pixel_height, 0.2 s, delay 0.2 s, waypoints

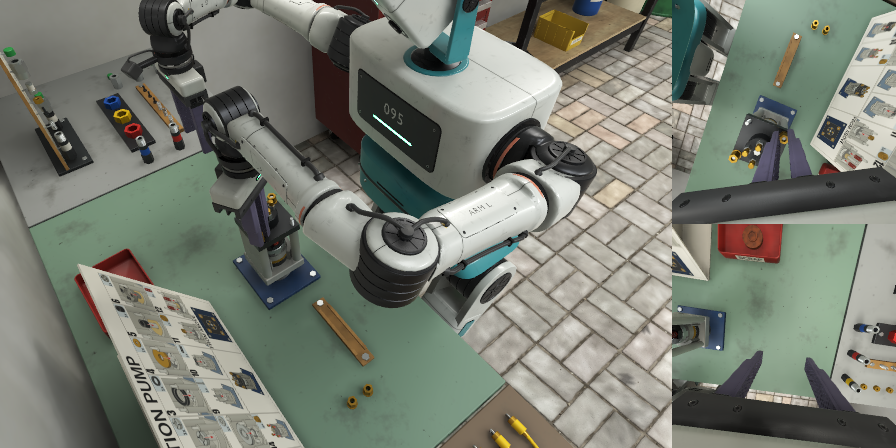R -306 623 784, 0 100 0, -60 0 80, 77. L -146 631 515, 0 100 0, -37 0 -93, 14. Base. Camera 815, -1 76 65, 100 1 0

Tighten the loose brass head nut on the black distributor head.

R197135192 L258234184500498501512 B500500500
